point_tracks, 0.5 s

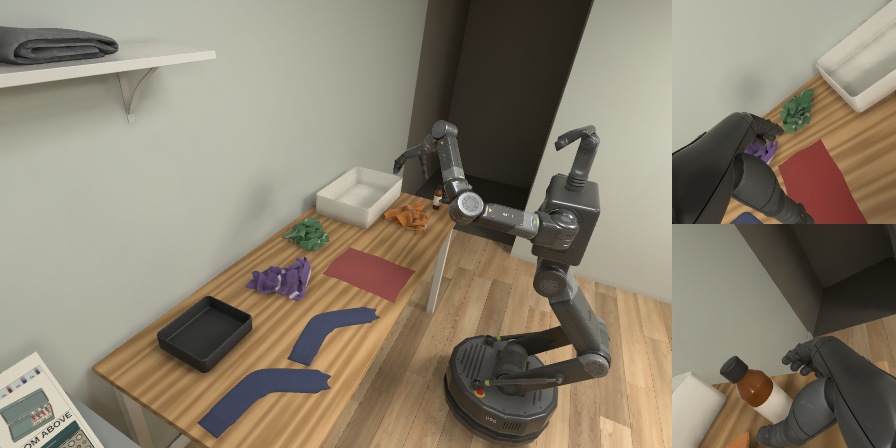R 618 -152 2254, -84 0 54, 49 -42 77, 81, tips 15 0 124, 21 97 126, 4 95 125, -12 95 122, -28 96 107. L 306 -208 1594, -5 86 50, 87 28 -40, 96, tips 15 12 123, 21 -106 124, 4 -106 125, -13 -107 122, -28 -104 102. Base. Camera 1052, 5 -86 -50
0: (464.0, 195.8, 2.190)
1: (440.2, 199.8, 2.216)
2: (445.1, 193.3, 2.293)
3: (0.015, 0.000, 0.124)
4: (0.021, 0.097, 0.126)
5: (0.004, 0.095, 0.125)
6: (-0.012, 0.095, 0.122)
7: (-0.028, 0.096, 0.107)
10: (414.8, 143.3, 1.534)
11: (424.1, 175.2, 1.571)
12: (396.9, 168.6, 1.617)
13: (0.015, 0.012, 0.123)
14: (0.021, -0.106, 0.124)
15: (0.004, -0.106, 0.125)
16: (-0.013, -0.107, 0.122)
17: (-0.028, -0.104, 0.102)
base: (0.000, 0.000, 0.000)

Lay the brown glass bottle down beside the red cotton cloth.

0: (457.5, 195.9, 2.209)
1: (434.1, 199.8, 2.237)
2: (438.9, 193.7, 2.310)
3: (0.014, 0.002, 0.125)
4: (0.021, 0.093, 0.126)
5: (0.004, 0.092, 0.125)
6: (-0.012, 0.092, 0.122)
7: (-0.028, 0.094, 0.108)
10: (414.8, 143.2, 1.534)
11: (424.1, 175.1, 1.571)
12: (397.0, 168.6, 1.617)
